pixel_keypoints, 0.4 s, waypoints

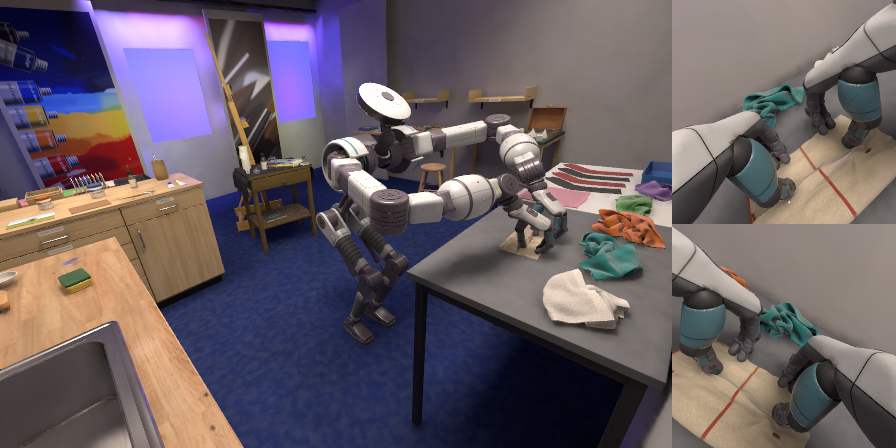R 710 78 1117, 17 85 50, 74 22 -63, 28, tips 21 34 153, 30 82 155, 6 82 154. L 798 39 1185, -4 94 35, -52 -32 79, 25, tips 21 -35 153, 30 -81 155, 6 -81 154. Base. Camera 1407, -8 -91 -41

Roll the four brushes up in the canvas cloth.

R696487504680526508701533498t500493500i500507500m501515501 L712469503695510507710517499t500506500i500495500m500493501
